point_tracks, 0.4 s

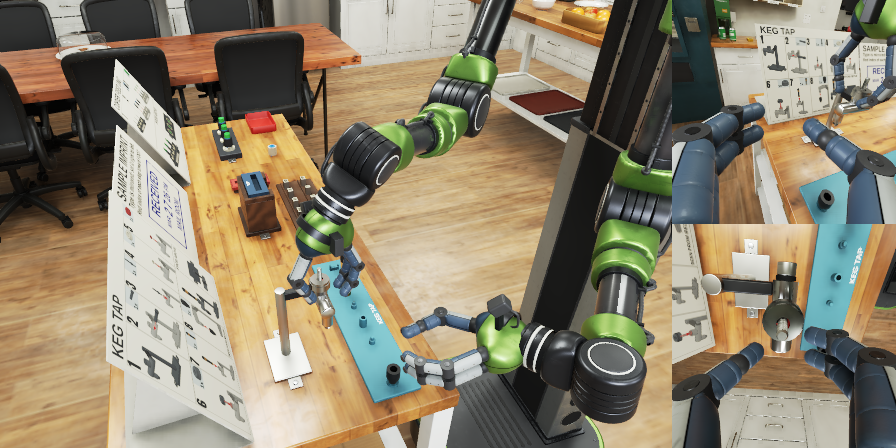R -15 106 801, 1 82 58, 88 -28 39, 37, tips 0 -28 145, 12 27 147, -12 26 146. L 107 169 681, -98 11 17, 7 -58 81, 36, tips 0 27 145, 12 -26 147, -12 -26 146. Base. Camera 735, -1 -82 -57
0: (323.6, 228.6, 0.732)
1: (309.6, 294.8, 0.790)
2: (341.0, 283.0, 0.812)
3: (0.000, -0.028, 0.145)
4: (0.012, 0.027, 0.147)
5: (-0.012, 0.026, 0.146)
10: (503.0, 339.4, 0.661)
11: (411.5, 330.4, 0.703)
12: (413.7, 362.0, 0.658)
13: (0.000, 0.027, 0.145)
14: (0.012, -0.026, 0.147)
15: (-0.012, -0.026, 0.146)
base: (0.000, 0.000, 0.000)

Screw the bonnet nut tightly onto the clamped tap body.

0: (325.2, 228.0, 0.731)
1: (311.0, 294.4, 0.789)
2: (342.5, 282.5, 0.811)
10: (502.8, 338.7, 0.661)
11: (411.4, 329.7, 0.704)
12: (413.6, 361.4, 0.659)
14: (0.012, -0.027, 0.146)
